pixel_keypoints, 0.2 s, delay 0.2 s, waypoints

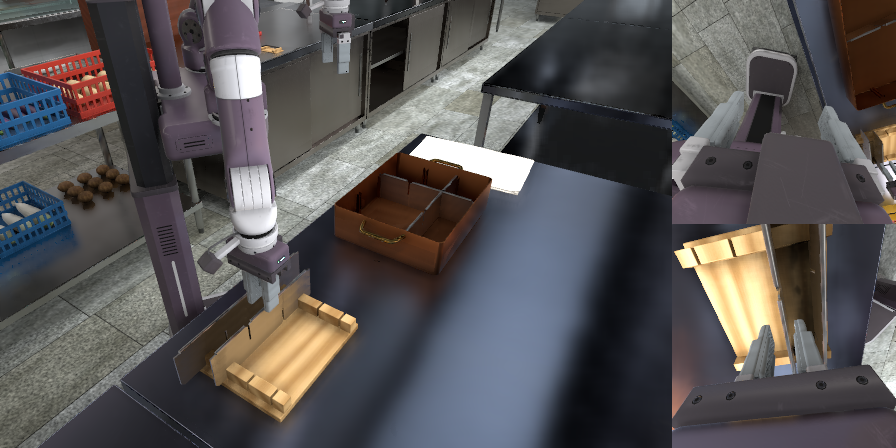R -127 129 811, -1 82 57, -84 -32 44, 27. L -3 -413 1195, 0 82 57, 38 53 -76, 94. Base. Camera 685, 1 -82 -57

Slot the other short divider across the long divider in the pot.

R422556531437640530419626526 L498183500 B500500500
